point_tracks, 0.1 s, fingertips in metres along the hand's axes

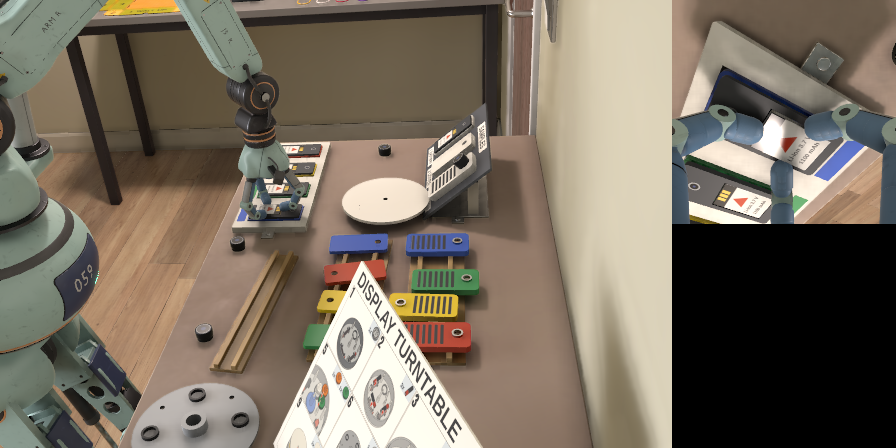R -126 -26 1546, 9 84 53, -99 1 15, 35, tips 0 -25 132, 23 12 133, -23 12 133. Base. Camera 803, -10 -84 -53
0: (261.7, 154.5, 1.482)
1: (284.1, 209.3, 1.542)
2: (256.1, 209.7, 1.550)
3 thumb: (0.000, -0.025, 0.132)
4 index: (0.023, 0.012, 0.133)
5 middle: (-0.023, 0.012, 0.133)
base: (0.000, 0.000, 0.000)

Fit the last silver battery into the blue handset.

0: (261.7, 154.4, 1.482)
1: (280.3, 209.3, 1.543)
2: (260.0, 209.6, 1.549)
3 thumb: (0.000, -0.025, 0.131)
4 index: (0.021, 0.011, 0.133)
5 middle: (-0.021, 0.011, 0.133)
